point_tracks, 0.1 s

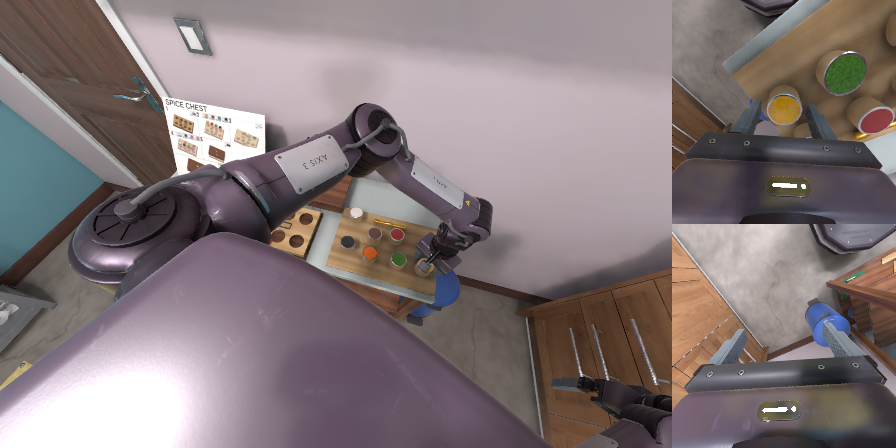R 548 395 486, 0 52 85, -77 -55 34, 110. L 287 132 714, 1 52 86, -59 -69 42, 65. Base. Head 40 58. Camera 726, 0 -52 -85
0: (655.0, 416.8, 0.384)
1: (623.6, 430.6, 0.464)
2: (554.8, 381.3, 0.508)
10: (440.0, 248.6, 0.611)
11: (415.2, 254.4, 0.732)
12: (435.5, 274.8, 0.696)
base: (0.000, 0.000, 0.000)
head: (0.697, 1.021)

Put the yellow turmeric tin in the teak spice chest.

0: (654.8, 416.7, 0.384)
1: (623.5, 430.5, 0.464)
2: (554.7, 381.3, 0.508)
10: (439.0, 249.7, 0.616)
11: (414.6, 255.3, 0.736)
12: (434.7, 275.6, 0.701)
